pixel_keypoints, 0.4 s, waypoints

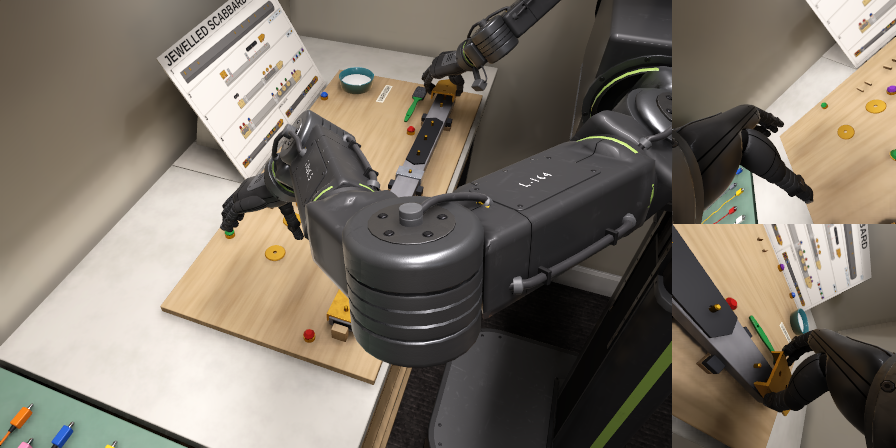R 247 -306 1223, 19 37 91, -92 -25 29, 47, tips 12 8 104, 20 68 105, 5 68 105, -9 36 47, -18 35 43. L -101 2 786, 3 70 71, 93 24 -28, 81, tips 13 10 103, 18 -89 104, 3 -90 105, -11 -90 102, -24 -88 86. Base. Camera 744, -3 -70 -71

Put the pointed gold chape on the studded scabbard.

R607241493623297493591290494t499499500i500501500m500501500r500500500l500500500 L420405500462513500401488500 B500500500
